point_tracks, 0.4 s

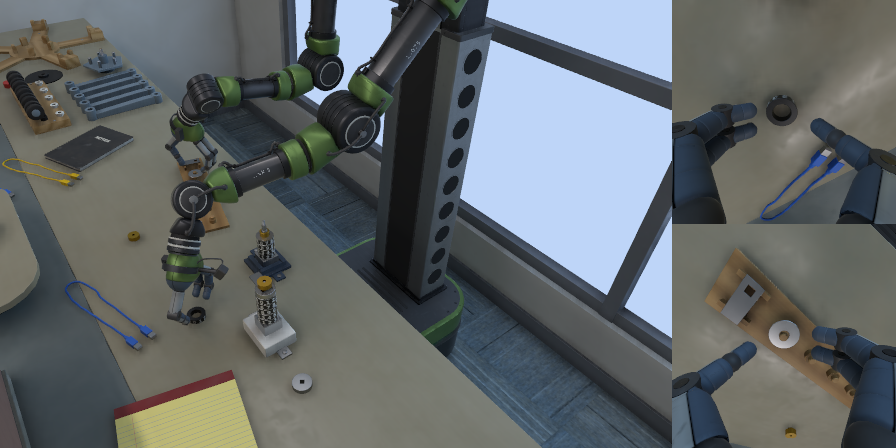R -391 -160 1467, -1 78 63, 95 21 -24, 57, tips 0 -38 136, 12 37 137, -12 36 138. L -289 171 1083, -1 78 63, -24 61 -75, 55, tips 0 37 135, 12 -35 136, -12 -35 136. Base. Camera 848, 1 -78 -63
0: (185.8, 125.9, 1.391)
1: (180.6, 162.3, 1.476)
2: (205.3, 167.4, 1.457)
3: (0.000, -0.038, 0.136)
4: (0.012, 0.037, 0.137)
5: (-0.012, 0.036, 0.138)
10: (182.7, 264.2, 1.007)
11: (184.5, 321.0, 1.054)
12: (200.8, 294.1, 1.111)
13: (0.000, 0.037, 0.135)
14: (0.012, -0.035, 0.136)
15: (-0.012, -0.035, 0.136)
base: (0.000, 0.000, 0.000)

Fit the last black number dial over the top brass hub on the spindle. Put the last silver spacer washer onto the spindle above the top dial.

0: (187.0, 135.0, 1.408)
1: (184.1, 171.0, 1.490)
2: (204.0, 175.2, 1.475)
3: (0.000, -0.031, 0.130)
4: (0.012, 0.029, 0.131)
5: (-0.012, 0.029, 0.131)
10: (185.7, 274.1, 1.025)
11: (189.0, 326.7, 1.078)
12: (201.8, 305.0, 1.124)
13: (0.000, 0.029, 0.129)
14: (0.012, -0.028, 0.131)
15: (-0.012, -0.027, 0.131)
